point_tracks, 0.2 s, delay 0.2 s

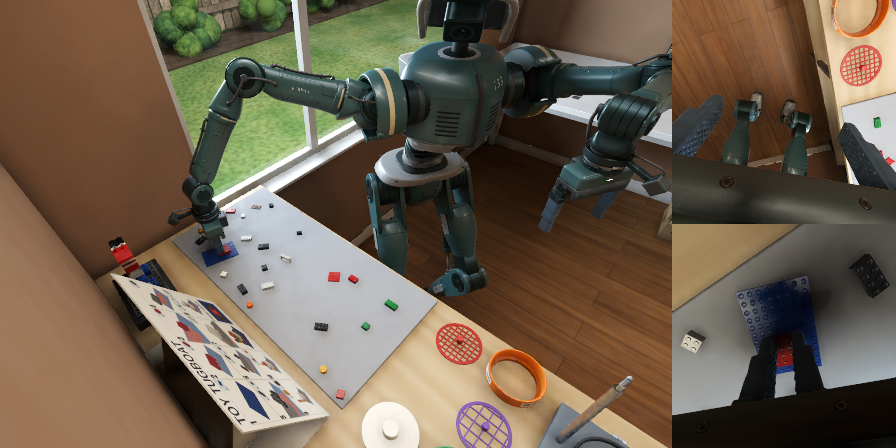R -342 68 1064, 4 73 68, -48 -58 66, 16. L 454 -12 699, 4 73 68, -96 22 -18, 110. Base. Camera 797, -4 -73 -68
0: (206.6, 215.5, 0.983)
1: (219.6, 250.1, 1.052)
2: (216.3, 242.4, 1.076)
10: (600.3, 164.4, 0.617)
11: (542.6, 224.4, 0.687)
12: (599.7, 209.8, 0.710)
base: (0.000, 0.000, 0.000)

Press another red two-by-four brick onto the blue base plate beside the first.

0: (209.8, 221.9, 0.997)
1: (222.9, 255.3, 1.067)
2: (219.5, 247.6, 1.090)
10: (599.4, 164.8, 0.617)
11: (541.9, 224.8, 0.687)
12: (599.1, 210.1, 0.710)
